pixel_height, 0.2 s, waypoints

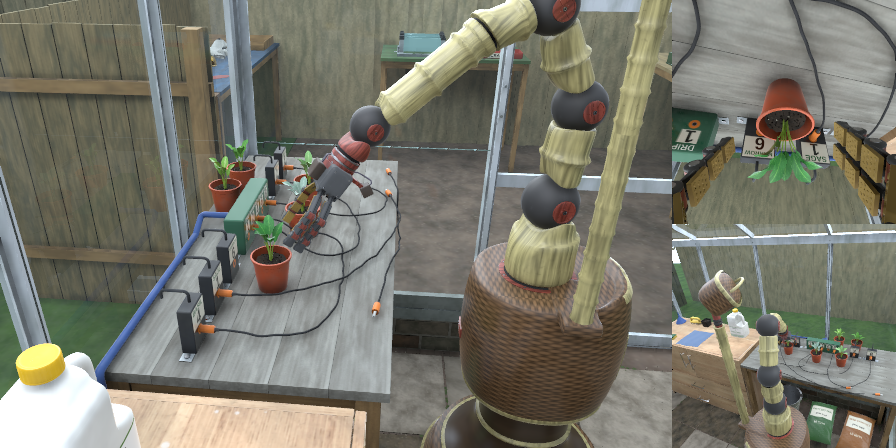R -97 557 1067, -60 80 -10, 18 1 -98, 112. Base. Camera 691, 0 45 89, 100 0 0

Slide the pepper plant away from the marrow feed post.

R285237119499500500494 B500500500
